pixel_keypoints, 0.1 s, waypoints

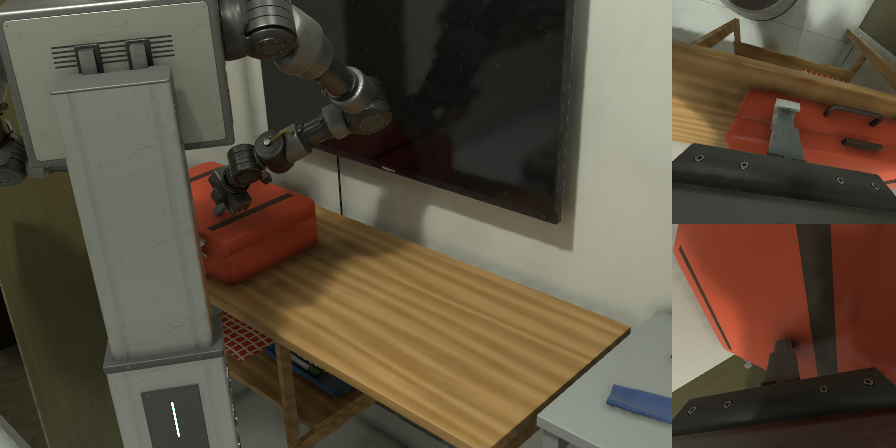R -292 -34 1990, -40 50 77, 57 79 -22, 0. L -356 42 1886, 37 66 66, -69 -28 67, 0. Base. Camera 1727, -7 -89 -44

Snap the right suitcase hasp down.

R397443502381478502385486501 L325480503348528504353533501 B500500500
